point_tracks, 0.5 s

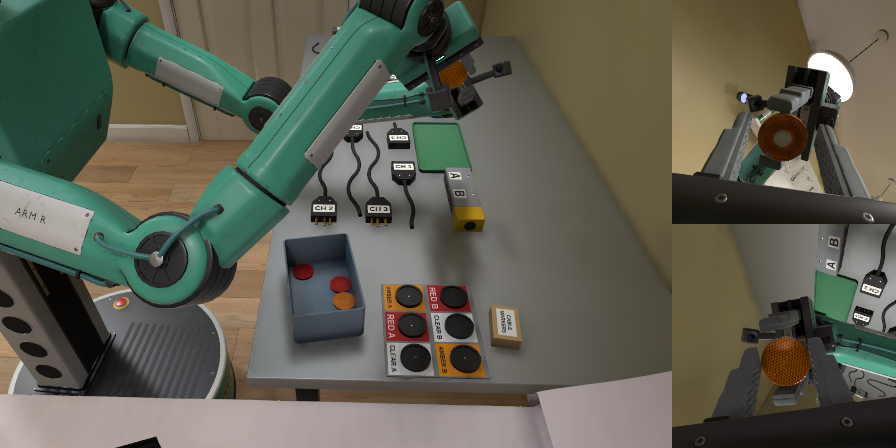R 170 -216 733, 47 11 87, -81 45 38, 39. L 180 -225 753, -18 10 -98, -49 -87 0, 52. Camera 711, 0 -74 -67
0: (426.4, 38.6, 0.628)
1: (470.7, 62.7, 0.722)
2: (434.5, 85.5, 0.744)
10: (451.8, 85.5, 0.871)
11: (443.8, 51.2, 0.753)
12: (467.6, 93.1, 0.753)

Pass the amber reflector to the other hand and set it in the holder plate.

0: (424.8, 38.9, 0.623)
1: (468.4, 64.5, 0.717)
2: (434.3, 86.0, 0.738)
10: (450.9, 87.4, 0.892)
11: (443.0, 54.3, 0.774)
12: (466.2, 95.0, 0.774)
